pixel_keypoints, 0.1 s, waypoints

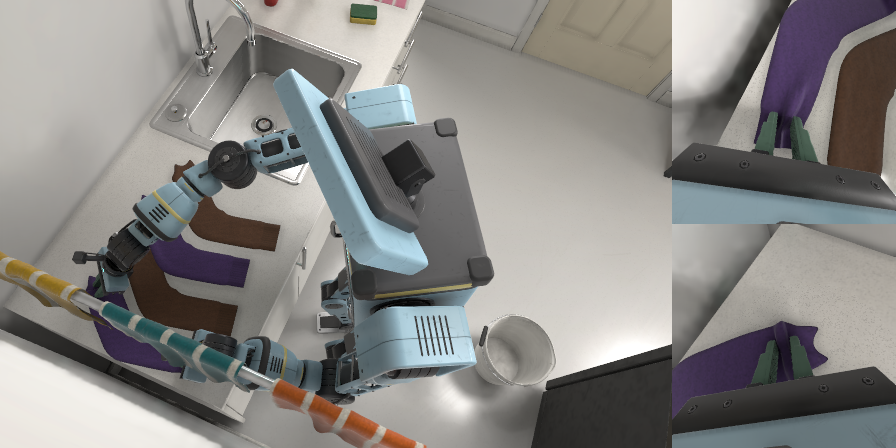R -609 166 1253, -61 53 58, -37 -85 39, 19. L -370 330 1195, -57 27 77, 17 -88 44, 20. Base. Camera 2173, 7 -43 -90

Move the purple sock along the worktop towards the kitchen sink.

R280561501265603502263587500 L367694503352690502348709505 B500500500
